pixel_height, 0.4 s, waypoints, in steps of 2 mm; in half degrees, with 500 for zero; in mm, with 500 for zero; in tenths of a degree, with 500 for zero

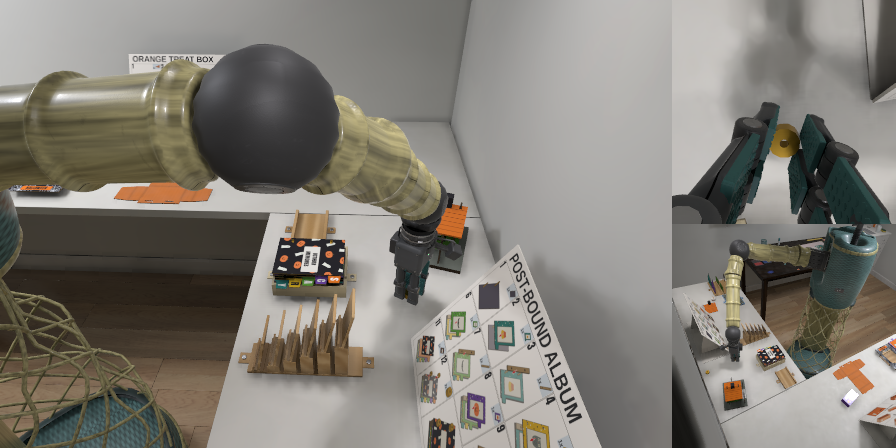R 148 694 642, 0 100 0, -53 0 -85, 20. Base. Camera 1603, -1 63 78, 100 1 0

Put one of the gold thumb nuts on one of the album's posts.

R402259485500432503490 B500500500
